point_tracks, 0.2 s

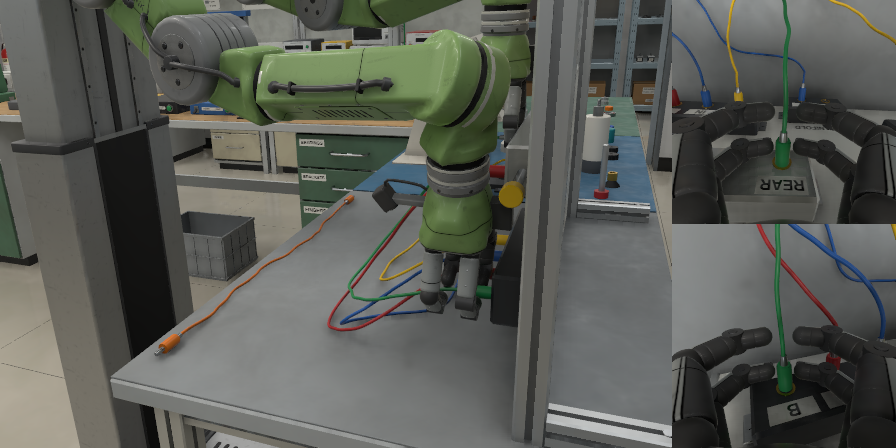R 139 83 685, 13 83 55, 38 -55 74, 16, tips 18 -17 130, 18 15 130, -18 17 130, -18 -17 130. L 224 -105 845, 5 94 34, 36 -34 87, 17, tips 19 17 130, 18 -16 130, -18 -17 130, -18 17 130. Base. Camera 395, -5 -94 -33
0: (457.8, 206.5, 0.619)
1: (456.1, 307.9, 0.672)
2: (463.7, 287.1, 0.699)
3: (0.018, -0.017, 0.130)
4: (0.018, 0.015, 0.130)
5: (-0.018, 0.017, 0.130)
6: (-0.018, -0.017, 0.130)
10: (502.4, 56.1, 0.804)
11: (500.4, 143.4, 0.861)
12: (497.0, 149.5, 0.829)
13: (0.019, 0.017, 0.130)
14: (0.018, -0.016, 0.130)
15: (-0.018, -0.017, 0.130)
16: (-0.018, 0.017, 0.130)
base: (0.000, 0.000, 0.000)

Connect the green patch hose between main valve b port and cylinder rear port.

0: (458.8, 206.0, 0.619)
1: (456.2, 310.1, 0.668)
2: (465.5, 284.3, 0.701)
3: (0.018, -0.020, 0.130)
4: (0.018, 0.019, 0.131)
5: (-0.018, 0.020, 0.131)
6: (-0.018, -0.020, 0.131)
10: (503.0, 56.0, 0.803)
11: (501.4, 142.7, 0.864)
12: (497.3, 150.1, 0.825)
13: (0.018, 0.019, 0.130)
14: (0.018, -0.020, 0.130)
15: (-0.018, -0.020, 0.131)
16: (-0.018, 0.020, 0.130)
